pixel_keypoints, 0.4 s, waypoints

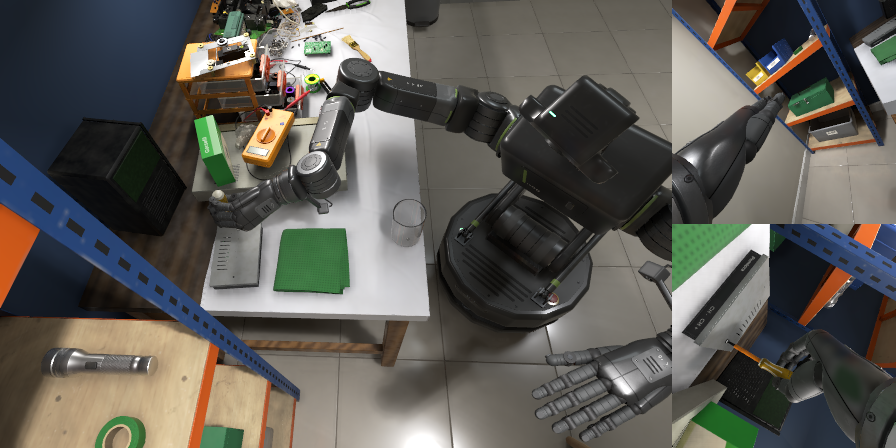R -234 -39 792, -83 -21 51, -42 84 -34, 14, tips 16 31 124, 21 59 125, 4 61 124, -13 59 121, -27 58 110. L 362 249 581, -32 61 72, 87 -11 48, 30, tips 56 -104 75, 27 -144 97, 5 -154 101, -18 -145 98, -39 -121 88. Camera 1530, -7 -51 -86

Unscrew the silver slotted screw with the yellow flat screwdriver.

R419509481392467495384477503t504542478i499472485m501489495r502493497l500500500 L801699500741731502721747498t500500499i500500500m500499499r500500500l500498497
